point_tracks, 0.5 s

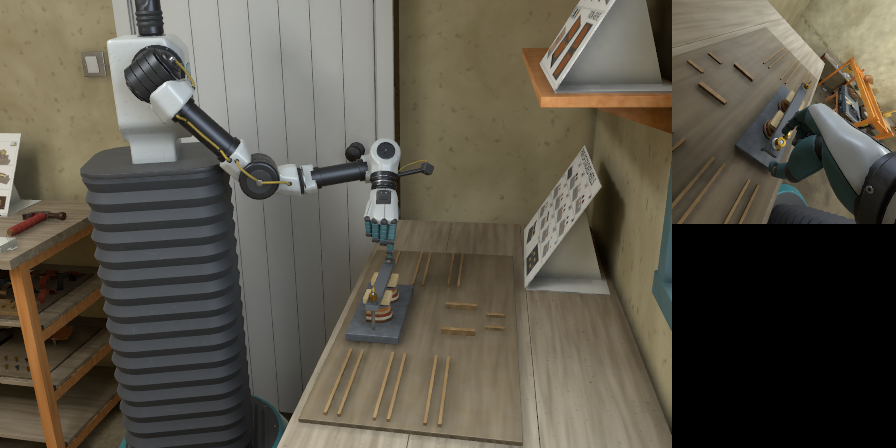R 126 57 1551, 4 94 33, -13 33 -94, 32, tips 15 14 124, 16 79 126, 7 43 74, -10 40 66, -22 39 59. Base. Camera 1486, -4 -95 -32
0: (388.1, 198.4, 1.512)
1: (389.4, 243.6, 1.576)
2: (388.3, 251.7, 1.527)
3: (0.015, 0.014, 0.124)
4: (0.016, 0.079, 0.126)
5: (0.007, 0.043, 0.074)
6: (-0.010, 0.040, 0.066)
7: (-0.022, 0.039, 0.059)
base: (0.000, 0.000, 0.000)

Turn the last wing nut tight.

0: (382.0, 193.7, 1.551)
1: (381.8, 238.2, 1.615)
2: (383.6, 245.8, 1.565)
4: (0.015, 0.079, 0.125)
